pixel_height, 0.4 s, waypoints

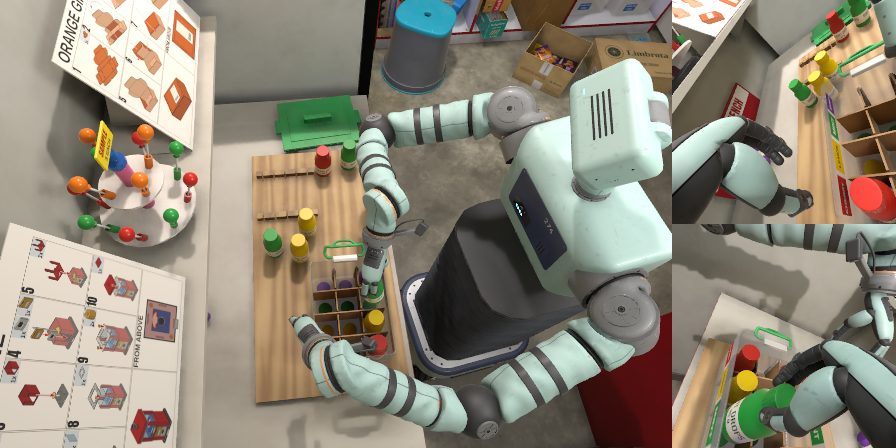R 101 903 300, 13 99 -6, -41 0 -91, 25, tips 13 20 104, 18 56 105, 4 61 106. L -39 896 181, 0 100 0, 62 0 -78, 40, tips 12 -13 105, 18 -65 106, 4 -66 105. Base. Camera 1109, 1 90 44, 100 -1 0

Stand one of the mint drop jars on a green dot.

R372292129500500500485t500509498i500498499m500492497 L309336214500500500501t500501500i500500500m500500500
